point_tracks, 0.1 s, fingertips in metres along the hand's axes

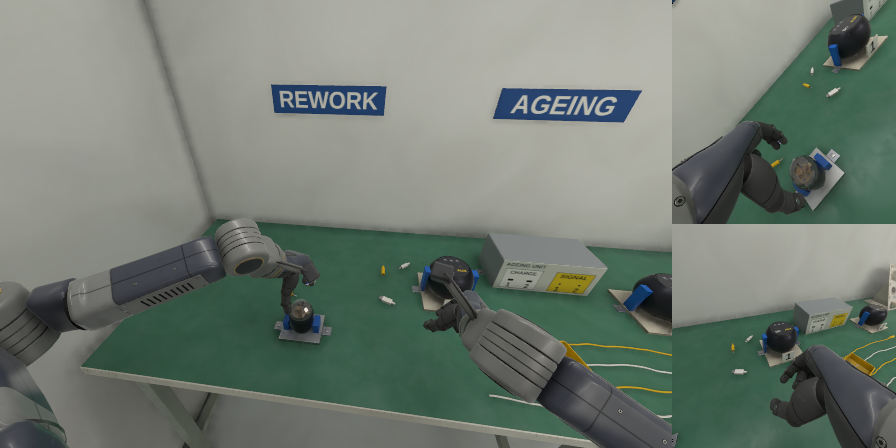R 192 181 512, -35 48 80, 75 -37 55, 14, tips 15 26 125, 15 67 125, 6 43 75, -10 40 67, -22 39 60. L -84 156 599, -1 84 55, -41 50 -77, 75, tips 15 -2 124, 24 -92 125, 6 -92 125, -10 -40 66, -21 -39 60. Base. Camera 1374, 0 -83 -56
0: (485.1, 302.0, 0.415)
1: (430.1, 322.3, 0.503)
2: (439.7, 312.3, 0.521)
3 thumb: (0.015, 0.026, 0.125)
4 index: (0.015, 0.067, 0.125)
5 middle: (0.006, 0.043, 0.075)
6 ring: (-0.010, 0.040, 0.067)
7 little: (-0.022, 0.039, 0.060)
10: (293.5, 250.5, 0.533)
11: (286.0, 307.8, 0.562)
12: (307.7, 278.4, 0.635)
13 thumb: (0.015, -0.002, 0.124)
14 index: (0.024, -0.092, 0.125)
15 middle: (0.006, -0.092, 0.125)
16 ring: (-0.010, -0.040, 0.066)
17 little: (-0.021, -0.039, 0.060)
base: (0.000, 0.000, 0.000)

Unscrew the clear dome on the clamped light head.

0: (484.8, 301.7, 0.416)
1: (429.9, 322.1, 0.503)
2: (439.6, 312.1, 0.521)
4 index: (0.015, 0.068, 0.125)
7 little: (-0.021, 0.039, 0.060)
10: (292.3, 250.0, 0.532)
11: (279.3, 303.2, 0.571)
12: (313.2, 280.6, 0.626)
13 thumb: (0.015, -0.002, 0.125)
14 index: (0.023, -0.092, 0.126)
15 middle: (0.006, -0.091, 0.125)
